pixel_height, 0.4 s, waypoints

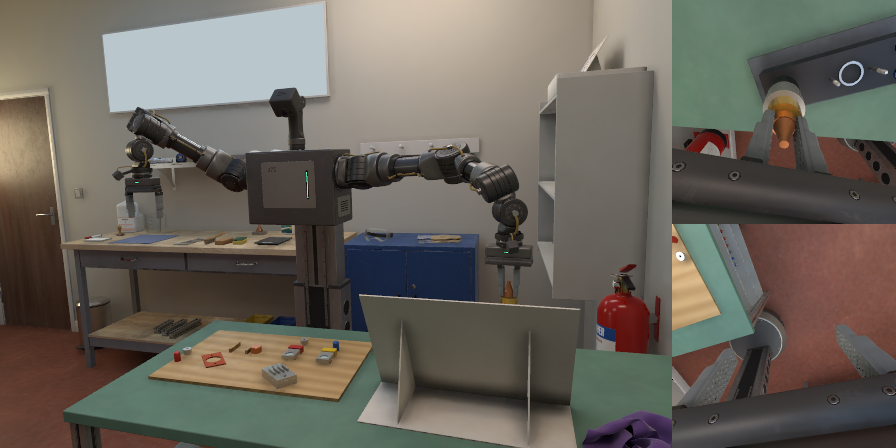R -636 167 1635, 0 100 0, -92 0 39, 110. L 432 365 1249, 0 100 0, -89 0 45, 23. Base. Camera 557, -1 14 99, 100 4 0

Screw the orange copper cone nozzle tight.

R145213390 L508290194500583500477 B500500500
